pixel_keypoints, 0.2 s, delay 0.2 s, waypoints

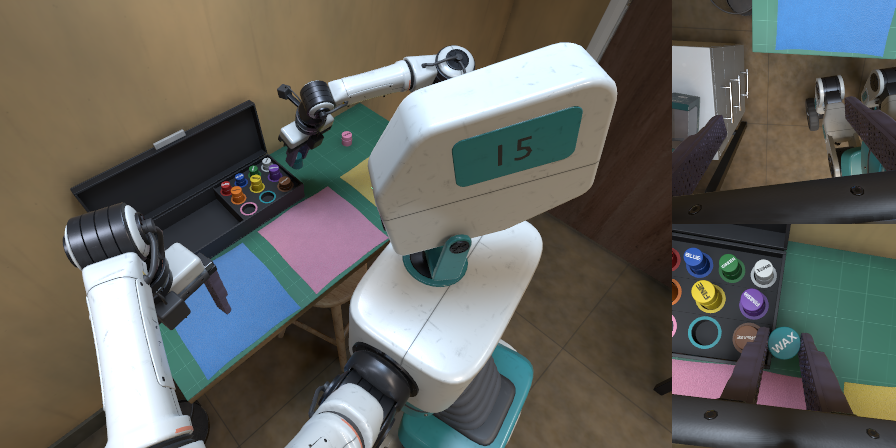R -106 -180 1078, -26 31 91, 74 -54 40, 32. L -221 174 604, 2 61 79, 60 -64 48, 128. Base. Camera 1646, -2 -61 -79

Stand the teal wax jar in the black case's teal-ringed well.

R441389470428428474441416471 L324616500 B500500500
